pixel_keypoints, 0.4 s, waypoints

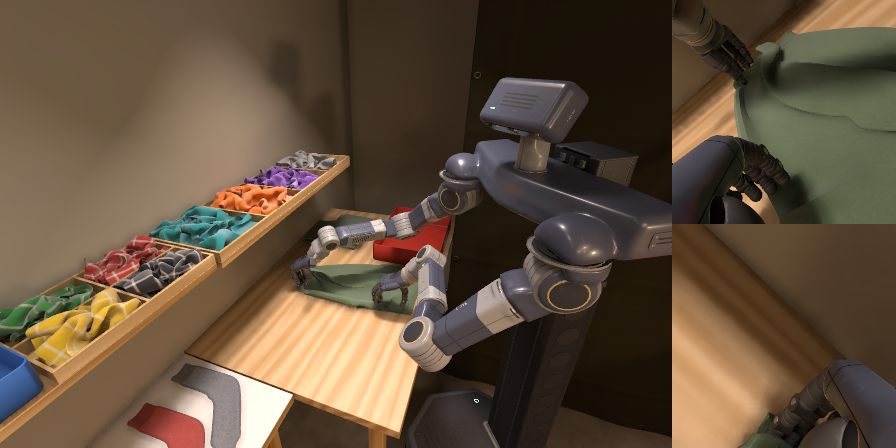R -126 232 1278, 6 89 46, -96 -8 27, 3, tips 15 34 124, 21 52 126, 5 52 127, -13 48 122, -27 49 109. L 187 259 1151, 2 88 47, 90 18 -39, 62, tips 15 -8 125, 21 -86 125, 4 -86 125, -12 -86 121, -27 -88 109. Base. Camera 801, -6 -89 -46

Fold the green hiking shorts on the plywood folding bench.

R462552501468592502465591500t506544475i497472485m500483491r500499500l500500500 L560570497571619495544608499t500500499i500500499m500499500r500500500l499500501 B500500500
